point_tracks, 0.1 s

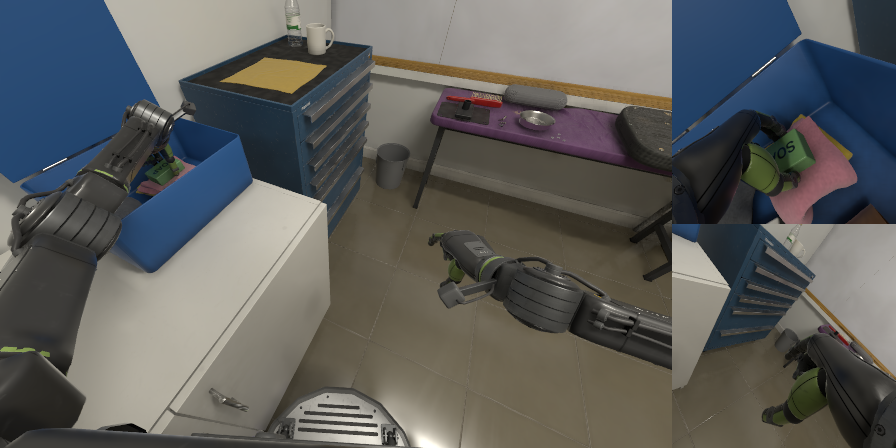R 217 82 535, -7 42 90, -12 -90 41, 54, tips 15 -1 125, 15 94 125, 7 43 74, -10 41 66, -21 39 60. L -485 -163 727, -7 57 82, 87 43 -23, 47, tips 15 -17 124, 23 -79 125, 6 -79 126, -10 -43 56, -22 -42 50. Base. Head 3 49. Camera 518, 0 -66 -75
0: (468.1, 241.7, 0.426)
1: (442.5, 279.3, 0.520)
2: (432.5, 245.3, 0.550)
3: (0.015, -0.001, 0.125)
4: (0.015, 0.094, 0.125)
5: (0.007, 0.043, 0.074)
6: (-0.010, 0.041, 0.066)
7: (-0.021, 0.039, 0.060)
10: (143.1, 130.0, 0.628)
11: (174.8, 170.8, 0.719)
12: (158.0, 161.9, 0.735)
13: (0.015, -0.017, 0.124)
14: (0.023, -0.079, 0.125)
15: (0.006, -0.079, 0.126)
16: (-0.010, -0.043, 0.056)
17: (-0.022, -0.042, 0.050)
base: (0.000, 0.000, 0.000)
head: (0.049, 0.850)

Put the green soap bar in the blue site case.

0: (468.1, 241.8, 0.426)
1: (442.5, 279.3, 0.519)
2: (432.6, 245.3, 0.550)
4: (0.015, 0.093, 0.125)
7: (-0.020, 0.039, 0.059)
10: (144.2, 131.9, 0.633)
11: (173.7, 171.2, 0.725)
12: (160.7, 164.4, 0.737)
13: (0.017, -0.038, 0.120)
14: (0.023, -0.067, 0.123)
15: (0.006, -0.068, 0.123)
16: (-0.010, -0.044, 0.056)
17: (-0.022, -0.041, 0.051)
head: (0.048, 0.850)
